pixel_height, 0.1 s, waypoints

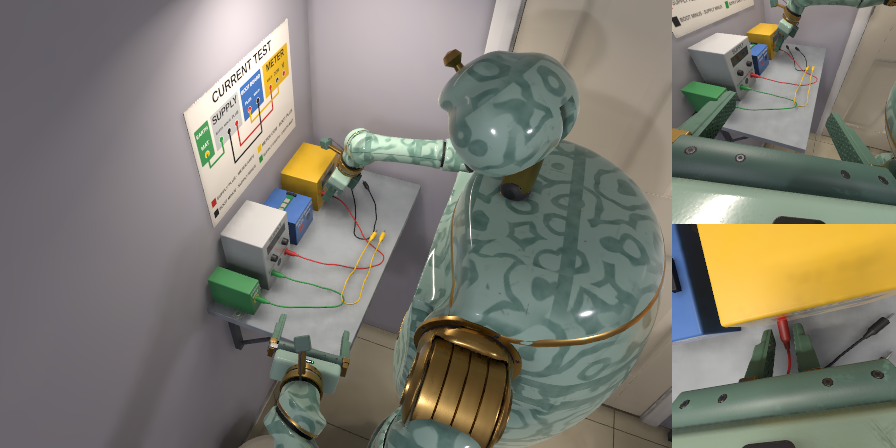R -21 942 1022, -40 90 17, 38 0 92, 23. L -44 804 498, 9 32 94, 96 21 -17, 110. Base. Camera 993, 0 72 69, 100 0 0

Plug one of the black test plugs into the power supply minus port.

R331188066 L313329190500500500500 B500500500
